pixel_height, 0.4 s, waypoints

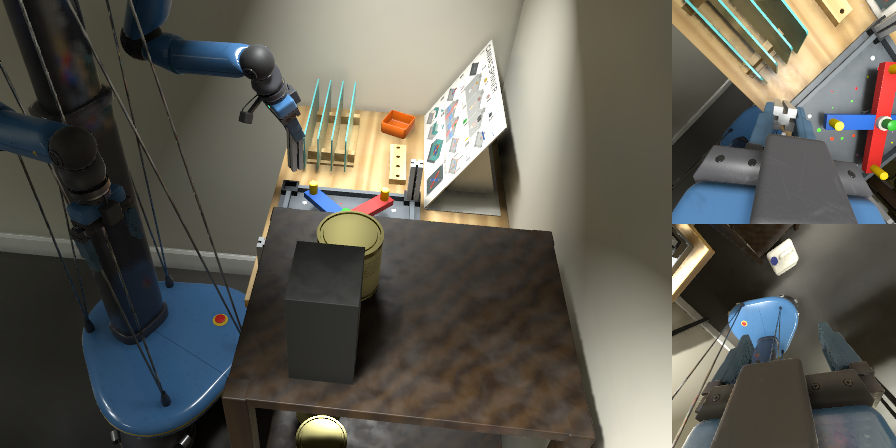R -402 855 830, 12 99 -8, -55 0 -84, 94. L -80 868 1246, 33 92 19, 50 0 -86, 29. Base. Camera 1043, 2 69 73, 100 -2 0

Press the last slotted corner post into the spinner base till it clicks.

R115246188 L291134175499533500490
